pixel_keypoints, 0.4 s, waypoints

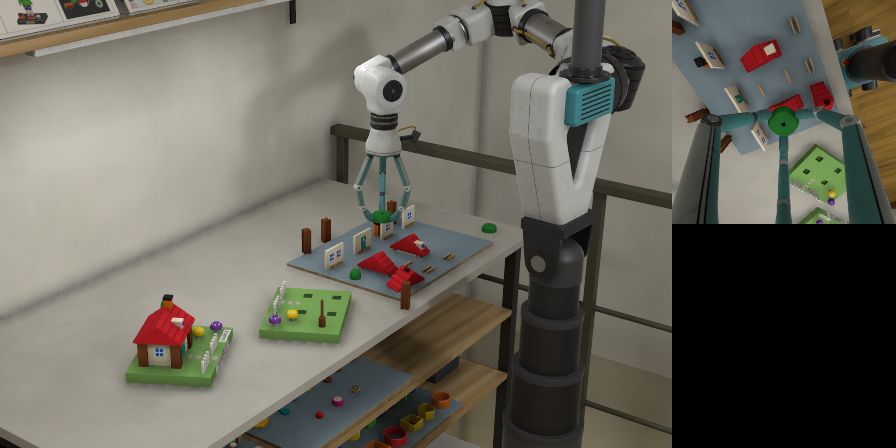R 103 -22 2371, 0 93 37, -3 37 -93, 41, tips 0 -27 199, 23 13 199, -23 13 199. Base. Camera 1001, 0 -93 -37

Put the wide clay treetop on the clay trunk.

R519439440518514438518526443t500506498i489494497m512494497 B500500500
